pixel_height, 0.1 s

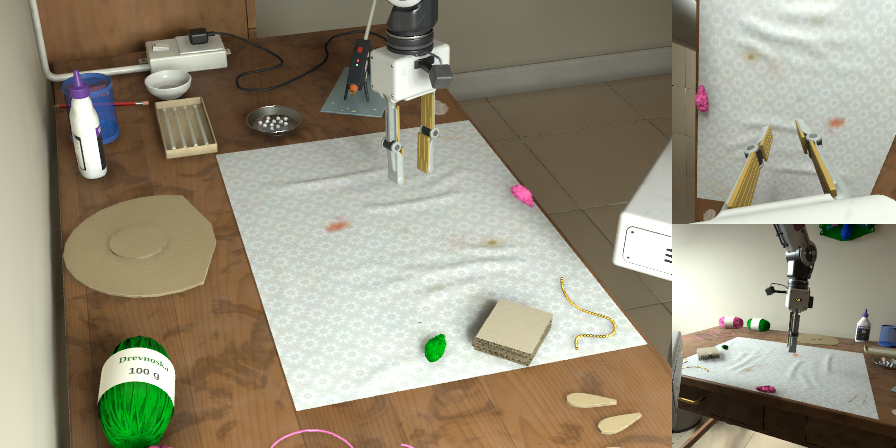R 95 726 1268, 3 100 -5, -80 -1 -59, 42. Camera 805, -1 55 84, 100 2 0

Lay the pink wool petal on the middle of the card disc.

R458159076489517492500
